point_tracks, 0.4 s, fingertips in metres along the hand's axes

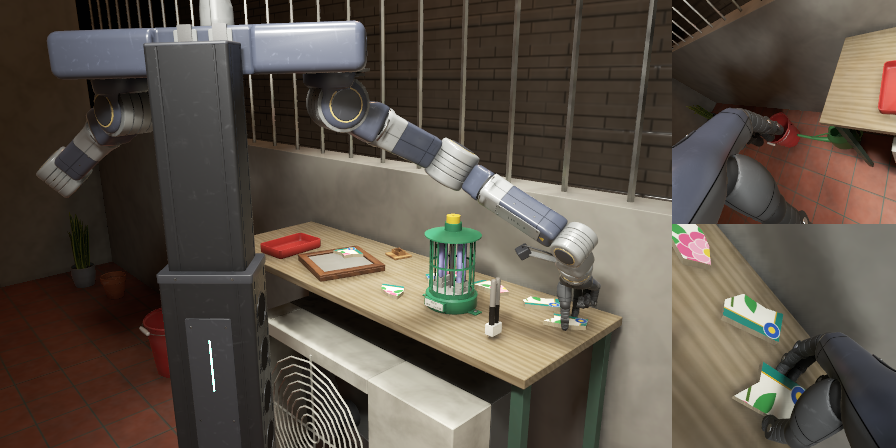R 511 209 1250, 3 96 27, 52 -25 82, 45, tips 15 18 124, 23 78 125, 6 78 125, -10 40 62, -21 40 55. L -437 -184 1578, 3 96 27, -8 27 -96, 96, tips 15 12 123, 21 -106 124, 4 -106 125, -13 -107 122, -28 -104 102. Base. Camera 568, -3 -96 -27
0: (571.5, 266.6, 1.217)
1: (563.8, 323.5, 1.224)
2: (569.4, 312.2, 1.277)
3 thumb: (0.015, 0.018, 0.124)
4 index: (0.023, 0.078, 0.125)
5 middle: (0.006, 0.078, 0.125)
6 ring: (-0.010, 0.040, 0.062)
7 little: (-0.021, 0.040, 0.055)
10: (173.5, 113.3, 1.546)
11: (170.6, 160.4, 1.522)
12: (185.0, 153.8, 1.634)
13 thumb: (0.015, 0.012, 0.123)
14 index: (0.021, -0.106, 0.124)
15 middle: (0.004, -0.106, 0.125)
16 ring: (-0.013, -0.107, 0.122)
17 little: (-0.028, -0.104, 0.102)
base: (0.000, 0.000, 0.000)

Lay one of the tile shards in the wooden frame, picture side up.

0: (572.6, 255.0, 1.211)
1: (565.6, 311.0, 1.224)
2: (569.9, 302.5, 1.265)
3 thumb: (0.016, 0.031, 0.122)
4 index: (0.023, 0.070, 0.124)
5 middle: (0.006, 0.072, 0.124)
6 ring: (-0.010, 0.041, 0.058)
7 little: (-0.021, 0.040, 0.053)
10: (173.8, 113.1, 1.546)
11: (170.9, 160.3, 1.522)
12: (185.2, 153.7, 1.634)
